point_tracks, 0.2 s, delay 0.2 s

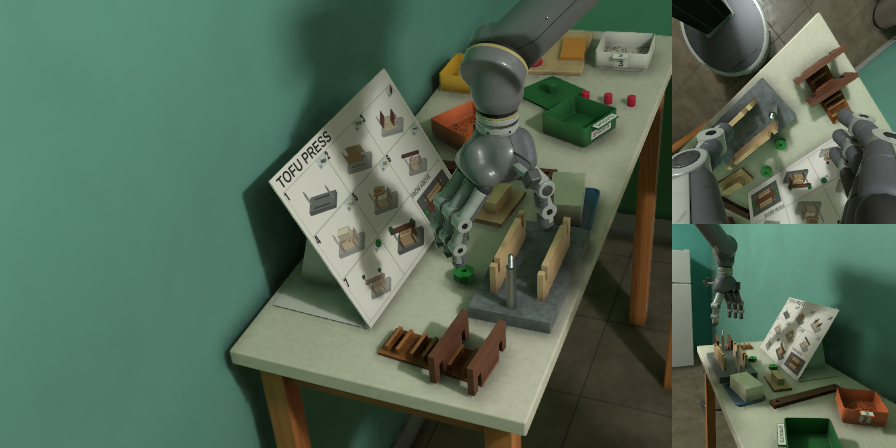R 244 9 1435, 9 83 55, -94 26 -24, 136, tips 0 -81 176, 30 78 178, 0 78 178, -30 79 178. Base. Camera 1015, -12 -82 -55
0: (496.3, 160.3, 1.369)
1: (542.2, 215.8, 1.453)
2: (449.5, 242.9, 1.417)
3: (0.000, -0.081, 0.176)
4: (0.030, 0.078, 0.178)
5: (0.000, 0.078, 0.178)
6: (-0.030, 0.079, 0.178)
base: (0.000, 0.000, 0.000)

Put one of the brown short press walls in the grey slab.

0: (466.7, 184.9, 1.344)
1: (507.3, 232.3, 1.445)
2: (429.2, 276.2, 1.374)
3: (0.000, -0.082, 0.175)
4: (0.030, 0.079, 0.178)
5: (0.000, 0.079, 0.178)
